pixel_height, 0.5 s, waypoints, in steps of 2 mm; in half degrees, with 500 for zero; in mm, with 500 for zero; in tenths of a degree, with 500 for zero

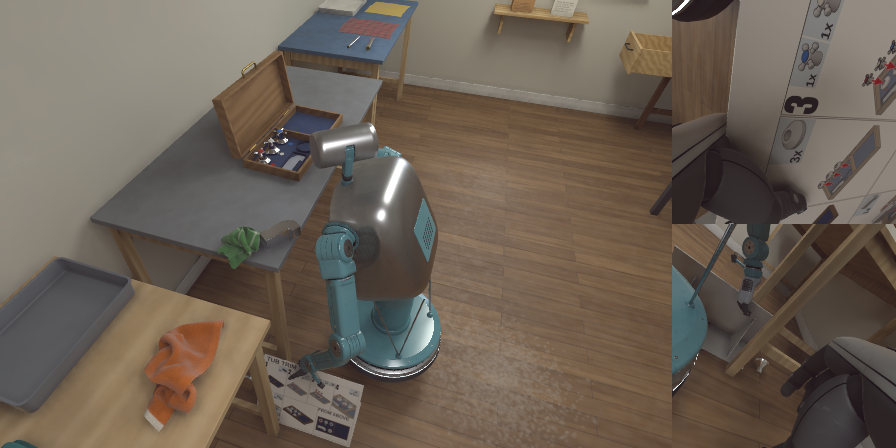R 47 1448 1282, -16 97 -20, -61 -26 -75, 40, tips 15 9 125, 15 84 125, 7 44 74. L -159 1606 771, -70 68 -22, -23 -50 -84, 0, tips 16 -38 124, 21 -49 125, 5 -50 124. Base. Camera 1824, 1 69 72, 100 -1 0

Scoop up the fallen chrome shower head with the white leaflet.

R341255188500500500499t500500500i500500500m500500500 L287375105500500500500t506462478i497526485m500515491
